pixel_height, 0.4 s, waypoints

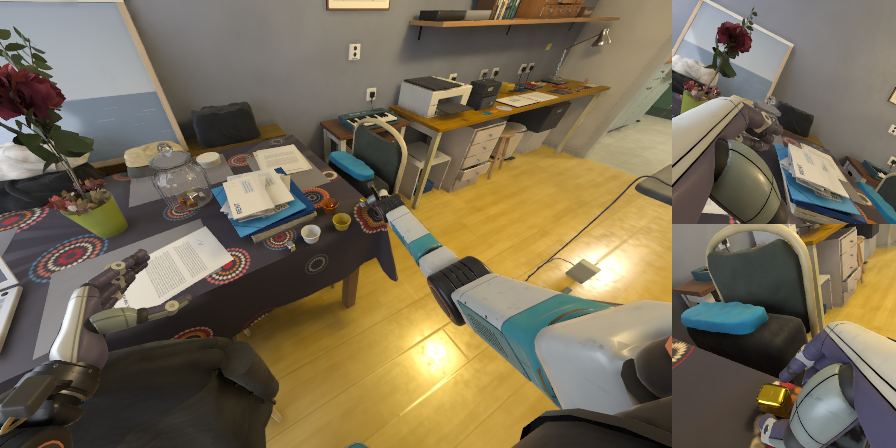R 119 545 698, -58 63 52, 69 4 72, 19, tips 15 22 122, 15 74 123, 6 36 87, -8 31 78, -18 32 70. L -287 317 203, 49 30 82, 78 28 -57, 93, tips 15 10 122, 21 -103 119, 4 -105 123, -13 -106 119, -28 -101 98. Camera 570, 0 69 72, 100 0 0

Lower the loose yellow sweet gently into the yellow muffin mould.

R365200025500500500492t500507500i500496500m500500499r500500498l500501499 L159277253
